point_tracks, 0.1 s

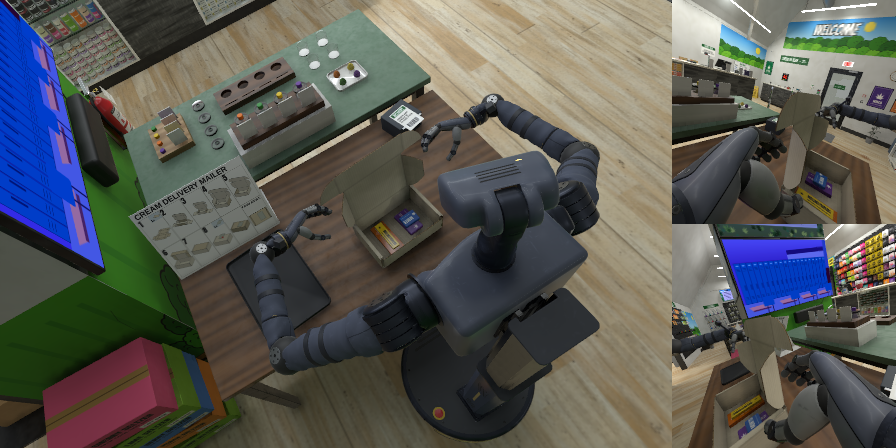R 330 -232 1334, -34 92 18, -93 -36 9, 64, tips 15 8 124, 21 86 125, 4 88 125, -13 88 122, -27 89 109. L -28 2 1286, 93 10 35, -2 98 -21, 62, tips 15 -10 125, 21 -87 126, 4 -87 125, -12 -88 122, -28 -90 109. Base. Camera 2111, -19 -47 -86
0: (451.6, 115.6, 1.313)
1: (449.2, 156.0, 1.331)
2: (424.7, 147.0, 1.338)
3: (0.015, 0.008, 0.124)
4: (0.021, 0.086, 0.125)
5: (0.004, 0.088, 0.125)
6: (-0.013, 0.088, 0.122)
7: (-0.027, 0.089, 0.109)
10: (288.9, 219.8, 1.244)
11: (325.8, 236.5, 1.278)
12: (326.5, 210.8, 1.295)
13: (0.015, -0.010, 0.125)
14: (0.021, -0.087, 0.126)
15: (0.004, -0.087, 0.125)
16: (-0.012, -0.088, 0.122)
17: (-0.028, -0.090, 0.109)
base: (0.000, 0.000, 0.000)

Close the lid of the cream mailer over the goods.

0: (444.0, 113.2, 1.358)
1: (442.2, 149.3, 1.331)
2: (417.5, 141.6, 1.361)
3: (0.015, 0.006, 0.124)
4: (0.021, 0.087, 0.125)
6: (-0.013, 0.087, 0.122)
10: (283.4, 216.0, 1.287)
11: (322.3, 227.1, 1.280)
12: (321.2, 204.2, 1.317)
13: (0.015, -0.011, 0.125)
14: (0.021, -0.086, 0.126)
15: (0.004, -0.086, 0.125)
16: (-0.012, -0.087, 0.122)
17: (-0.028, -0.089, 0.110)
